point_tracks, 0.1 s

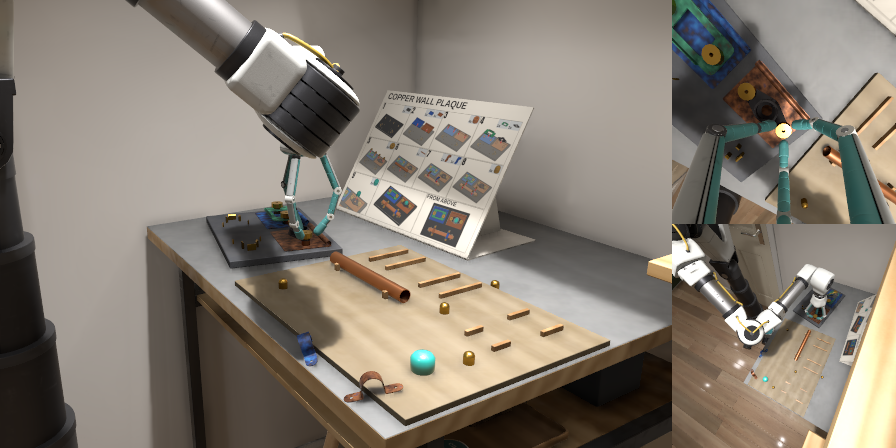R -56 10 1189, 1 96 29, 61 23 -76, 28, tips 0 -20 199, 17 10 199, -19 10 199. Base. Camera 406, -1 -96 -29
0: (303.5, 165.1, 1.153)
1: (297.6, 225.6, 1.207)
2: (312.5, 231.8, 1.170)
3: (0.000, -0.020, 0.199)
4: (0.017, 0.010, 0.199)
5: (-0.019, 0.010, 0.199)
base: (0.000, 0.000, 0.000)

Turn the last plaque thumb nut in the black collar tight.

0: (303.8, 163.1, 1.152)
1: (292.8, 225.3, 1.196)
2: (317.6, 228.0, 1.179)
3: (0.000, -0.023, 0.199)
5: (-0.019, 0.011, 0.199)
